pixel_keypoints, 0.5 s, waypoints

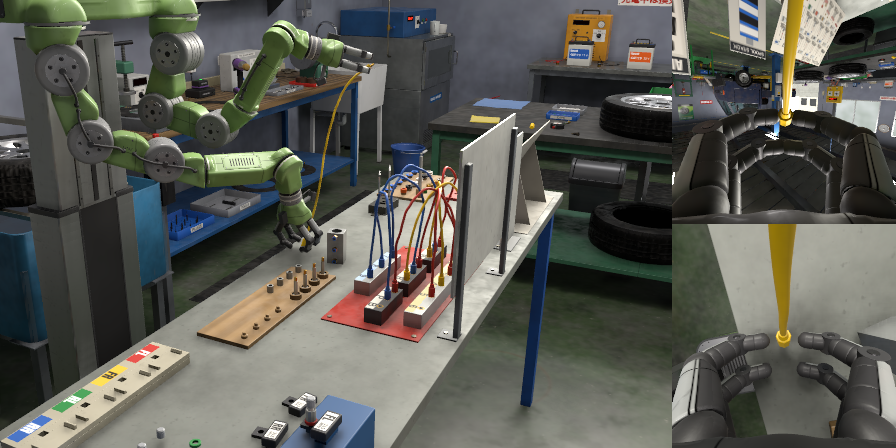R -97 64 1935, 14 85 51, 80 21 -57, 27, tips 18 -21 131, 18 22 131, -18 22 130, -18 -22 130. L 93 -431 1880, 93 17 33, -26 -32 91, 9, tips 18 13 130, 18 -12 130, -18 -5 129, -18 6 129. Base. Camera 720, 1 -94 -34

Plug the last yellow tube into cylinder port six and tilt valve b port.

R457477500457529502472536499t500500500i500499500m500500500r500499500 L492243499532258497534259502t500492495i501514491m500511493r500489493 B500500500
